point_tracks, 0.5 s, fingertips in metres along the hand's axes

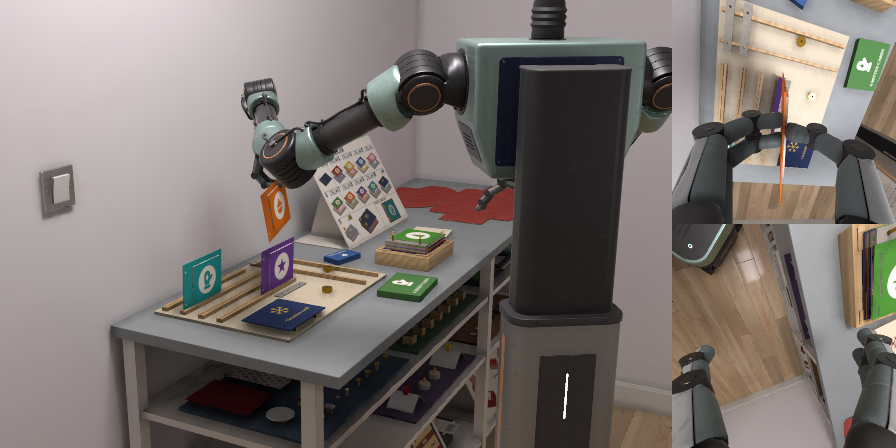R 454 -15 2310, -16 92 36, -73 -36 59, 126, tips 0 -85 139, 12 84 141, -12 84 141. L -141 -89 2129, 16 93 34, 94 -4 -34, 0, tips 0 9 129, 12 -8 130, -12 -8 130. Base. Camera 741, 0 -96 -26
0: (516.4, 174.9, 2.267)
1: (529.4, 227.1, 2.267)
2: (483.1, 207.7, 2.353)
3 thumb: (0.000, -0.085, 0.139)
4 index: (0.012, 0.084, 0.141)
5 middle: (-0.012, 0.084, 0.141)
10: (268.5, 139.9, 2.088)
11: (281.3, 186.7, 2.125)
12: (273.8, 187.1, 2.132)
13 thumb: (0.000, 0.009, 0.129)
14 index: (0.012, -0.008, 0.130)
15 middle: (-0.012, -0.008, 0.130)
base: (0.000, 0.000, 0.000)

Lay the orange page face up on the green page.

0: (521.8, 174.1, 2.255)
1: (524.2, 227.1, 2.280)
2: (476.3, 199.2, 2.320)
4 index: (0.012, 0.084, 0.140)
5 middle: (-0.012, 0.084, 0.140)
10: (309.1, 144.4, 2.132)
11: (329.4, 186.9, 2.171)
12: (321.9, 188.8, 2.177)
13 thumb: (0.000, 0.004, 0.125)
14 index: (0.012, -0.004, 0.127)
15 middle: (-0.012, -0.003, 0.128)
